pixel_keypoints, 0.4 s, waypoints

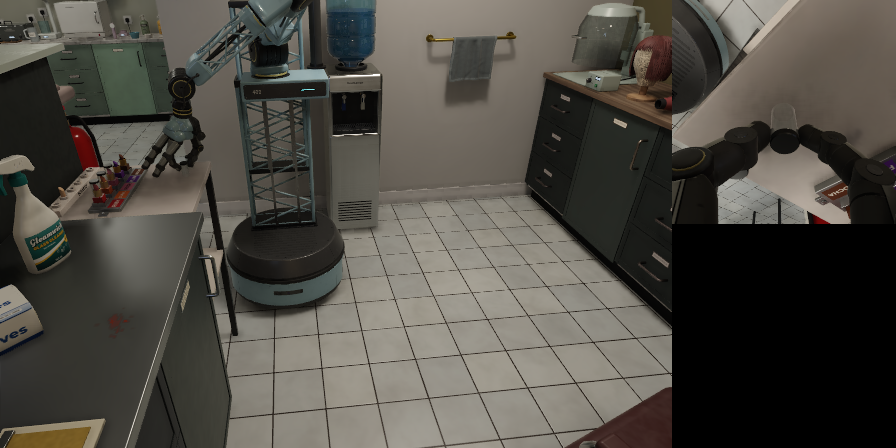R -525 -211 1549, -17 80 57, -63 36 -69, 23, tips 0 -24 176, 30 124 157, 0 22 179, -30 125 157. Base. Camera 1486, -2 -87 -50

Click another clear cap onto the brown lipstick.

R341351494346398490339401498t500525489i500490508m500462480r500490508 B500500500
